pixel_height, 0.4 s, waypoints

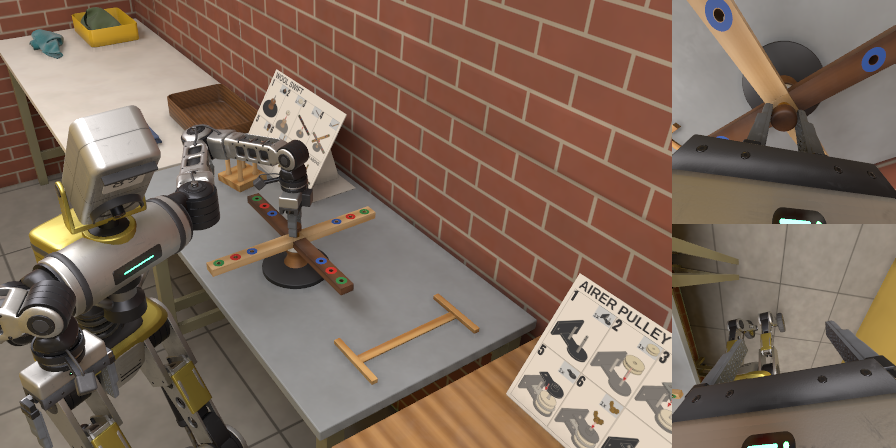R -379 808 682, 0 100 0, -58 0 -81, 110. L -95 965 1415, 0 100 0, 20 0 98, 32. Base. Camera 1093, 1 56 83, 100 -1 0

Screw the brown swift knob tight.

R079413284 L294227128500505500490 B500500500
